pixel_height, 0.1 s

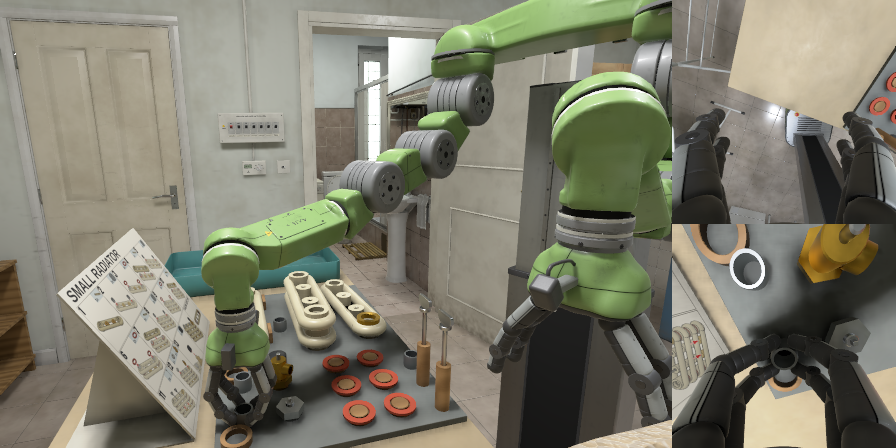R -157 421 553, 0 100 0, 100 0 -7, 6, tips 19 -11 145, 18 12 145, -18 15 146, -18 -13 146. L 232 247 347, 0 100 0, -57 0 82, 126, tips 18 74 147, 18 -74 147, -18 -74 147, -18 74 147. Base. Camera 458, 0 21 98, 100 2 0

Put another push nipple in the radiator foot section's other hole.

R242408037500500500494t500501499i500497499m500493498r500505498 L573388210 B500500500
